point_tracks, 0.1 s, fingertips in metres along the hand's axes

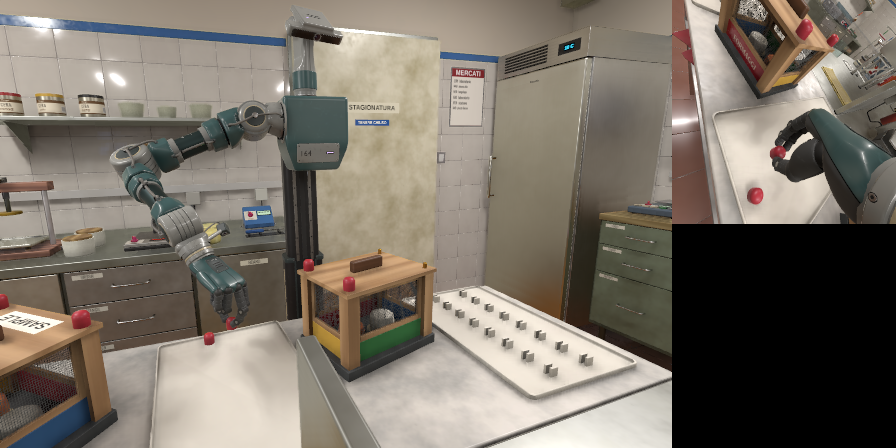R -222 199 745, 2 98 20, 90 7 -44, 15, tips 15 30 124, 24 60 126, 7 60 125, -10 42 57, -22 41 51. Base. Camera 406, -2 -98 -19
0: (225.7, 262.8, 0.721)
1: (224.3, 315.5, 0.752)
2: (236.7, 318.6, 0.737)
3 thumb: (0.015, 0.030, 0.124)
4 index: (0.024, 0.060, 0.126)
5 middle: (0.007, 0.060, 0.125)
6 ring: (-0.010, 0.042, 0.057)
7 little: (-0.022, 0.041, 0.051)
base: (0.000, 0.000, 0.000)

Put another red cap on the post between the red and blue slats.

0: (225.3, 260.8, 0.720)
1: (226.3, 314.3, 0.748)
2: (233.6, 316.1, 0.739)
3 thumb: (0.016, 0.043, 0.120)
4 index: (0.023, 0.053, 0.124)
5 middle: (0.006, 0.054, 0.123)
6 ring: (-0.010, 0.044, 0.056)
7 little: (-0.022, 0.042, 0.050)
